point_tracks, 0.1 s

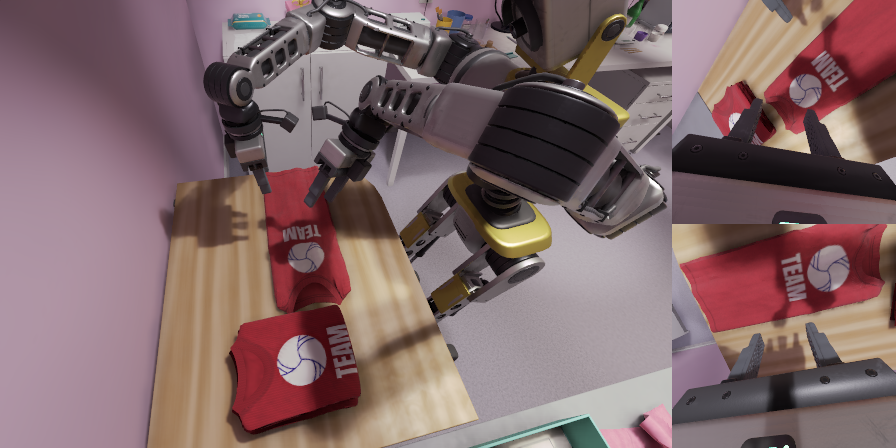R -154 -100 670, 9 60 80, 22 77 -60, 55. L -29 -52 609, -50 70 52, 56 -20 81, 55. Base. Camera 1455, 5 -62 -78
0: (245.7, 129.8, 0.574)
1: (261.9, 165.0, 0.693)
2: (264.7, 188.8, 0.647)
10: (352.3, 145.6, 0.547)
11: (330.9, 194.0, 0.639)
12: (308.1, 199.1, 0.578)
base: (0.000, 0.000, 0.000)

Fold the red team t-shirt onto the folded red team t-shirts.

0: (246.7, 134.9, 0.580)
1: (262.6, 168.9, 0.698)
2: (265.4, 192.9, 0.653)
10: (349.2, 142.2, 0.569)
11: (331.1, 188.6, 0.664)
12: (312.0, 197.6, 0.603)
